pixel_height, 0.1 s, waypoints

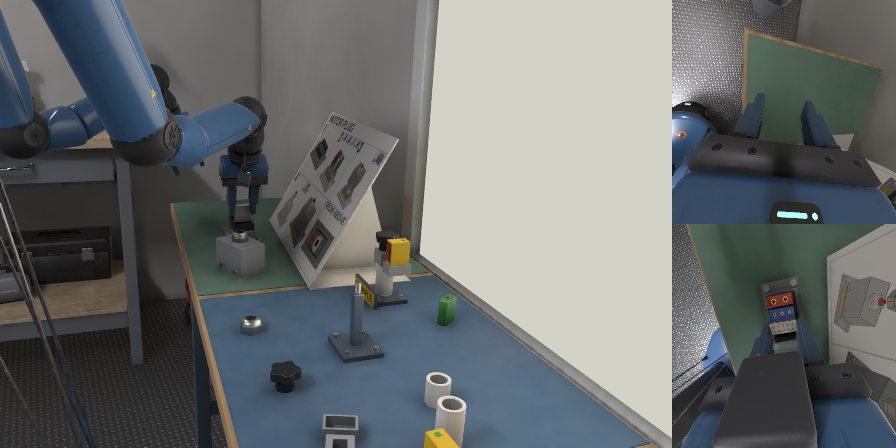R -195 341 1230, -11 93 35, 95 -1 32, 35. L -354 285 1411, 23 90 37, 91 -34 26, 52. Base. Camera 410, 1 29 96, 100 -3 0

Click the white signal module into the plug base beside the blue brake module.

R241213054501502500465 L187163124 B500500500
